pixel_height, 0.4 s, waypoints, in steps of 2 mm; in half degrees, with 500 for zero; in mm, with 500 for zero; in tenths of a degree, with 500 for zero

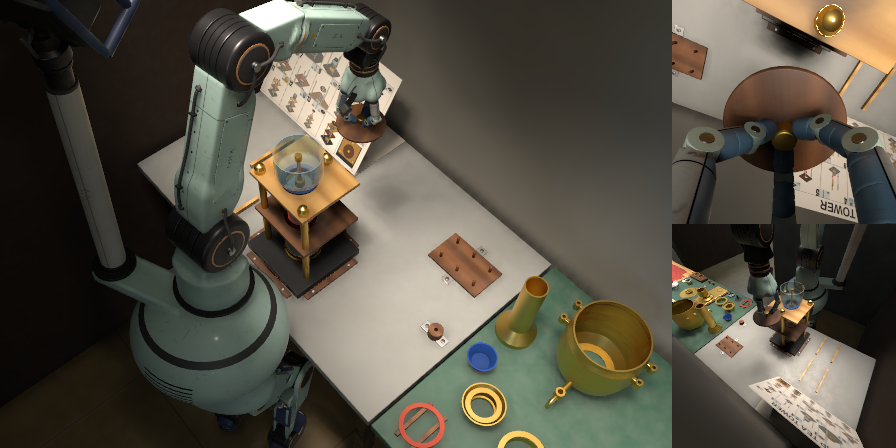R 63 1166 1067, 1 100 1, -57 -1 82, 15, tips 0 -15 145, 14 8 145, -13 7 145. Base. Camera 2256, 0 83 56, 100 -1 0

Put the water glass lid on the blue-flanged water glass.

R329110581499499501486t500520489i475486483m524486483
